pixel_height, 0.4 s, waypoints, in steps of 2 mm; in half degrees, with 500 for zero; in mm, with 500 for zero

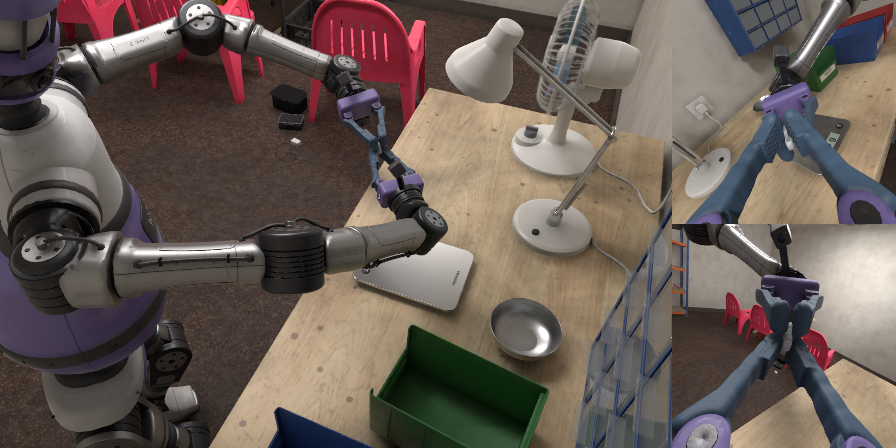R 84 739 922, -35 -12 93, 94 -1 35, 5. L 78 706 931, 33 15 -93, -94 16 -31, 2. Camera 1823, -1 71 70, 100 1 0

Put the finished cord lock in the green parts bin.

R378154543500500500495 L376135564501500495499
